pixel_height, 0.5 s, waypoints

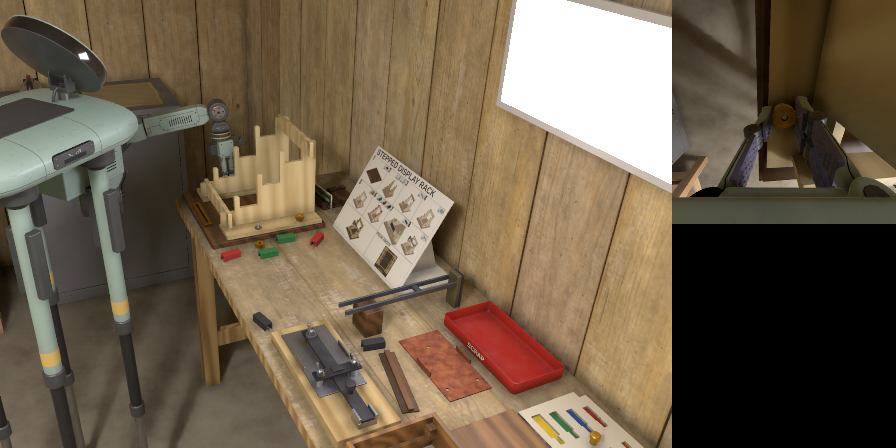R -344 994 2103, 10 99 -10, 48 -13 -87, 28. Base. Camera 1051, 2 48 88, 100 -4 0

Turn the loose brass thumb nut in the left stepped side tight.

R226178057501507499515 B500500500
